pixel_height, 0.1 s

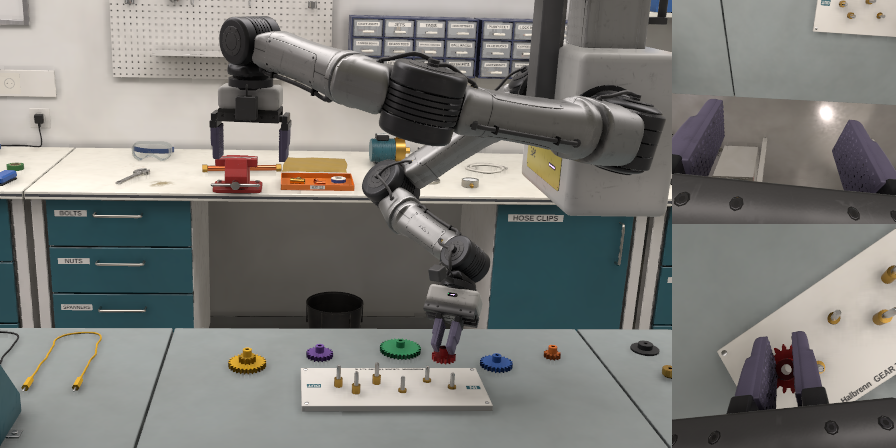R 212 646 1422, -27 72 -64, -92 0 39, 17. L -129 279 1334, 0 100 0, 100 0 -7, 94. Camera 746, 1 29 96, 100 -2 0

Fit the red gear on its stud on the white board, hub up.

R452350089500508500483 L250150466
